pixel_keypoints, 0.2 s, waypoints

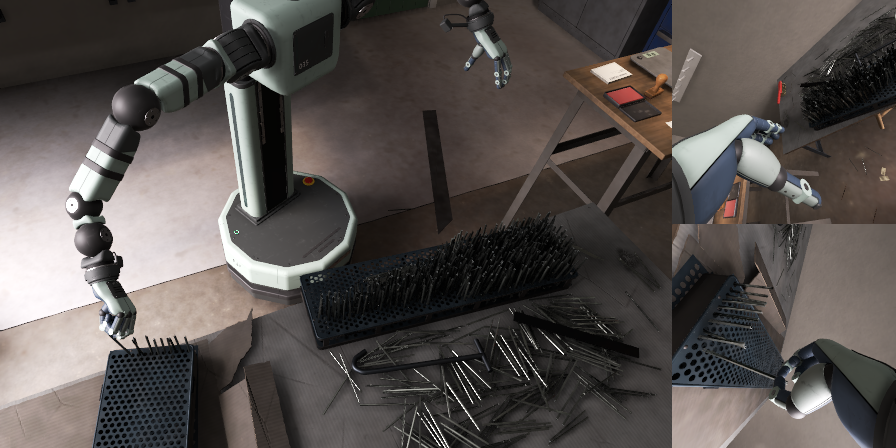R -449 229 1064, -31 94 11, 89 33 -31, 0, tips 15 32 91, 16 44 92, 5 37 57, -8 35 51. L 368 -369 1318, -4 64 76, -73 -54 42, 81, tips 13 10 103, 18 -89 104, 3 -89 105, -11 -90 102. Base. Camera 1161, 4 -65 -76

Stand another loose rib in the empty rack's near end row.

R293585500273665502281670502t500502499i500498499m500500500r500500500 L659212500629265500663291500 B500500500
